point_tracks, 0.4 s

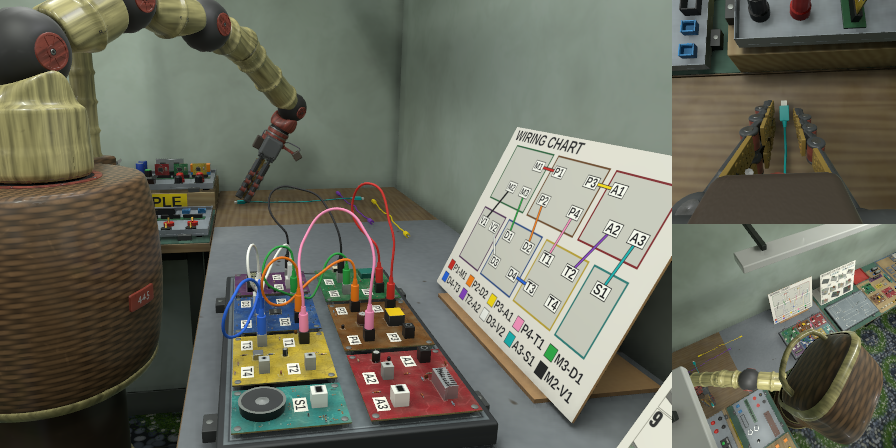R -262 -92 1590, -50 86 14, -17 -26 95, 25. Base. Camera 1160, 1 -97 -26
0: (264.4, 155.0, 1.573)
1: (244.6, 192.8, 1.568)
2: (244.4, 189.6, 1.611)
base: (0.000, 0.000, 0.000)

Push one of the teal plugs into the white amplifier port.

0: (262.2, 157.1, 1.573)
1: (242.4, 194.9, 1.568)
2: (242.3, 191.6, 1.611)
